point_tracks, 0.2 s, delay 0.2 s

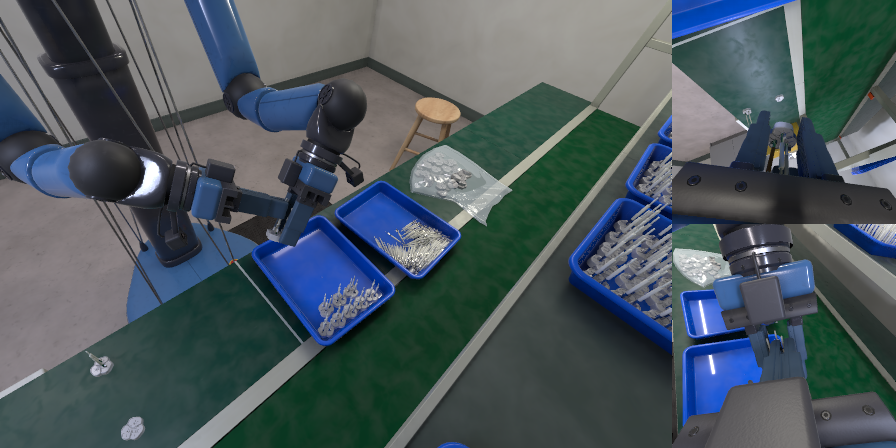R -92 -26 497, 86 18 48, 39 37 -84, 3. L -84 15 526, -42 89 18, 40 37 -84, 32. Camera 678, 10 -66 -75
0: (195.4, 189.2, 0.440)
1: (275.1, 204.3, 0.506)
2: (278.5, 209.0, 0.487)
10: (314.3, 165.7, 0.504)
11: (289.3, 237.9, 0.504)
12: (281.0, 225.9, 0.548)

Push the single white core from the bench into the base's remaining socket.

0: (195.6, 189.2, 0.440)
1: (274.1, 202.8, 0.513)
2: (279.7, 210.6, 0.481)
10: (314.3, 165.6, 0.504)
11: (288.8, 237.0, 0.507)
12: (281.5, 226.5, 0.545)
